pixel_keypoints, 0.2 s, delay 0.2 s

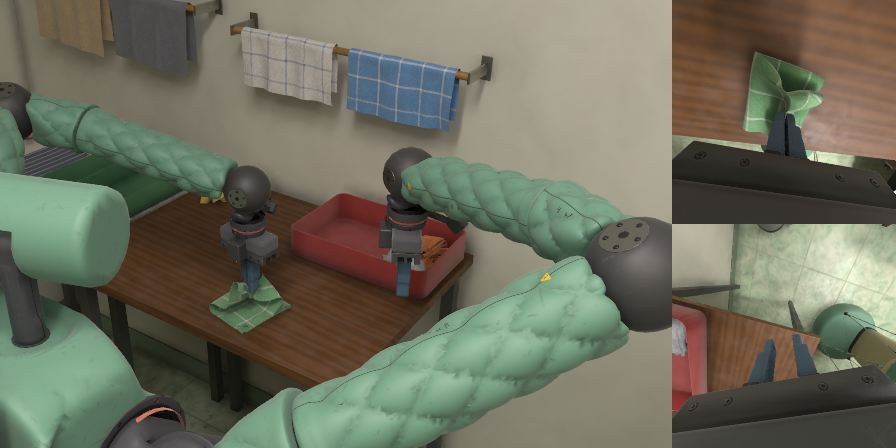R 115 103 1333, -2 88 48, -7 48 -87, 25. L -167 118 1516, -2 87 49, 79 32 -53, 2. Camera 903, 2 -88 -48

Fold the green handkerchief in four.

R570497500 L417532505424614503414606505
